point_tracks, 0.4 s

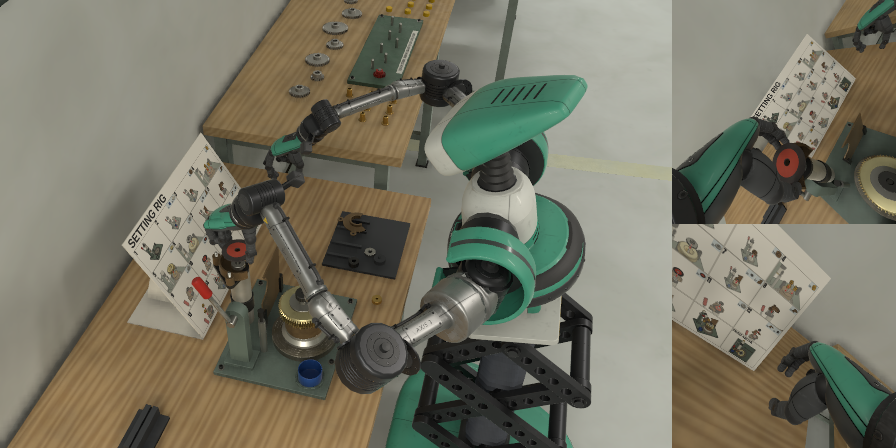R -130 -122 1872, -1 74 67, -96 -18 19, 41, tips 15 19 124, 24 75 125, 7 75 125, -10 40 66, -22 39 60. L -196 48 1434, -1 76 65, 73 45 -51, 56, tips 15 -9 124, 24 -80 125, 6 -80 125, -10 -43 56, -22 -41 51. Base. Camera 1321, 1 -74 -67
0: (282.6, 137.6, 1.792)
1: (295.7, 177.8, 1.867)
2: (273.3, 173.7, 1.878)
3: (0.015, 0.019, 0.124)
4: (0.024, 0.075, 0.125)
5: (0.007, 0.075, 0.125)
6: (-0.010, 0.040, 0.066)
7: (-0.022, 0.039, 0.060)
10: (230.6, 199.9, 1.356)
11: (248.7, 256.4, 1.414)
12: (223.0, 238.5, 1.453)
13: (0.015, -0.009, 0.124)
14: (0.024, -0.080, 0.125)
15: (0.006, -0.080, 0.125)
16: (-0.010, -0.043, 0.056)
17: (-0.022, -0.041, 0.051)
base: (0.000, 0.000, 0.000)

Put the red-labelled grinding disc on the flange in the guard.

0: (282.6, 137.5, 1.792)
1: (295.7, 177.7, 1.867)
2: (273.3, 173.7, 1.878)
3: (0.014, 0.019, 0.125)
4: (0.024, 0.076, 0.125)
7: (-0.021, 0.039, 0.059)
10: (231.1, 202.7, 1.361)
11: (246.5, 257.1, 1.424)
12: (225.9, 242.6, 1.455)
13: (0.015, -0.018, 0.124)
14: (0.023, -0.077, 0.125)
15: (0.006, -0.075, 0.125)
16: (-0.010, -0.042, 0.056)
17: (-0.021, -0.041, 0.051)
